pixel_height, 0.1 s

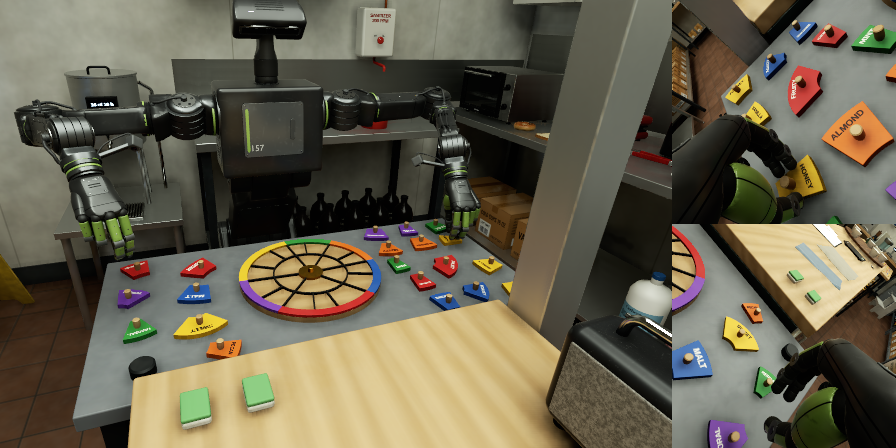R -388 392 692, 5 100 -4, 65 -6 -76, 22, tips 15 28 124, 24 65 125, 6 65 125, -10 40 66, -21 39 60. L 321 492 1005, 0 100 1, -17 -1 98, 22, tips 15 -28 124, 24 -65 125, 6 -66 125, -10 -40 66, -21 -39 60. Base. Camera 522, 1 43 90, 100 -3 0

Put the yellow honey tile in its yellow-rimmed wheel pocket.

R119247129t500500500m500500500l500500499 L451232025500500500499t500500500i500501500m501500500r500500500l500500499 B500500500
